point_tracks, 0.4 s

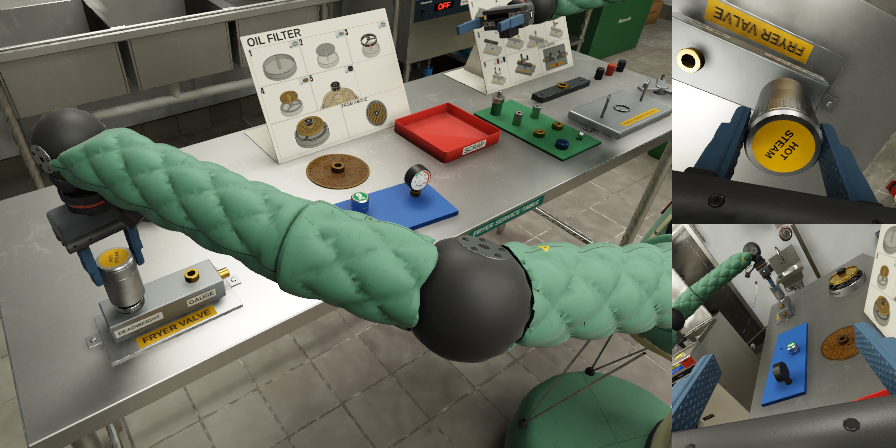R 336 -454 1163, -79 43 -43, -56 -24 79, 110. L -327 63 752, -1 78 63, -72 44 -54, 54. Base. Camera 657, 1 -78 -63
0: (513.3, 13.6, 1.215)
1: (503.4, 24.9, 1.112)
2: (458.9, 28.6, 1.214)
10: (92.1, 200.6, 0.676)
11: (92.1, 277.3, 0.732)
12: (139.1, 253.4, 0.772)
base: (0.000, 0.000, 0.000)

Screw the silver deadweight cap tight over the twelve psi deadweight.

0: (513.5, 13.7, 1.215)
1: (503.7, 24.9, 1.112)
2: (459.1, 28.5, 1.214)
10: (94.6, 207.1, 0.683)
11: (96.4, 278.4, 0.746)
12: (139.5, 262.5, 0.772)
